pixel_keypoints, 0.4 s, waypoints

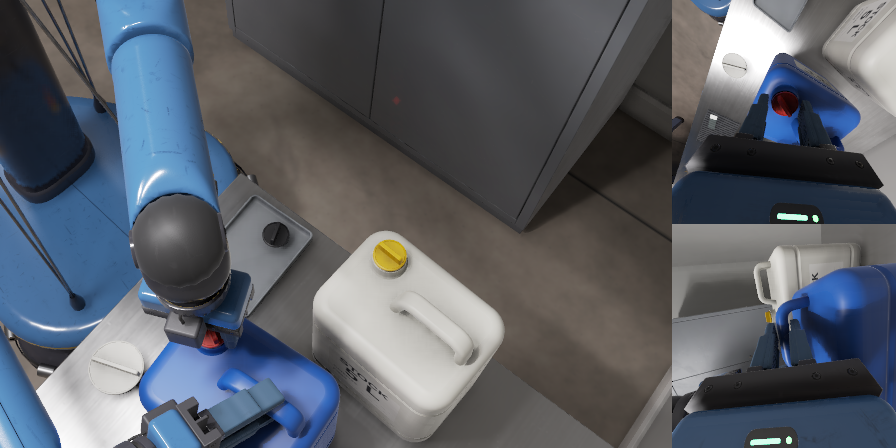R -71 178 894, 76 -37 53, -21 64 74, 19. L -132 105 926, -2 41 91, 97 23 -8, 42. Camera 1135, 3 -41 -91

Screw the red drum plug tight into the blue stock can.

R326853501431754505426779500 L361592501399626513349677490
